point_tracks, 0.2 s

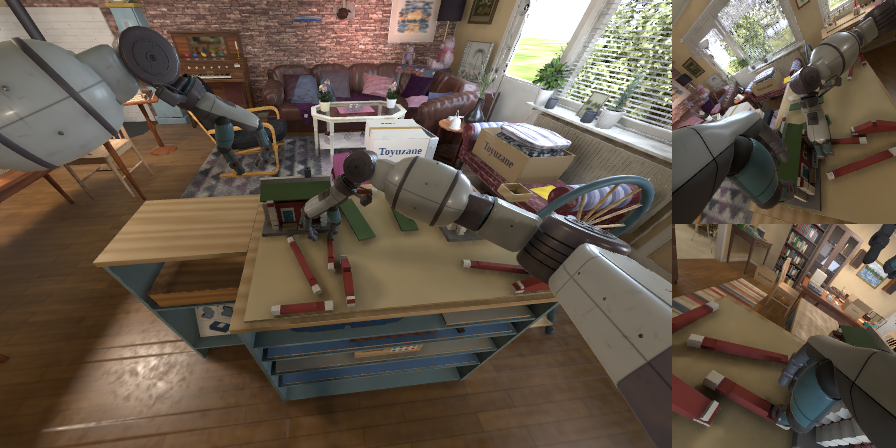R -44 33 726, 1 75 67, -100 3 -2, 31, tips 20 32 153, 29 83 154, 6 83 154. L -214 -148 576, 0 74 67, -81 39 -44, 31, tips 21 -32 153, 30 -83 155, 6 -83 155. Base. Head -6 42. Camera 1415, 0 -74 -67
0: (319.1, 202.9, 0.646)
1: (329.1, 233.3, 0.727)
2: (313.0, 233.8, 0.726)
3: (0.020, 0.032, 0.153)
4: (0.029, 0.083, 0.154)
5: (0.006, 0.083, 0.154)
10: (235.4, 112.7, 0.496)
11: (239.3, 166.6, 0.565)
12: (258.9, 160.9, 0.588)
13: (0.021, -0.032, 0.153)
14: (0.030, -0.083, 0.155)
15: (0.006, -0.083, 0.155)
base: (0.000, 0.000, 0.000)
head: (-0.106, 0.735)

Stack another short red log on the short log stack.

0: (319.1, 203.7, 0.646)
1: (329.2, 233.9, 0.727)
2: (312.8, 234.4, 0.725)
3: (0.018, 0.031, 0.153)
10: (235.5, 112.7, 0.496)
11: (239.3, 166.6, 0.566)
12: (259.0, 160.9, 0.588)
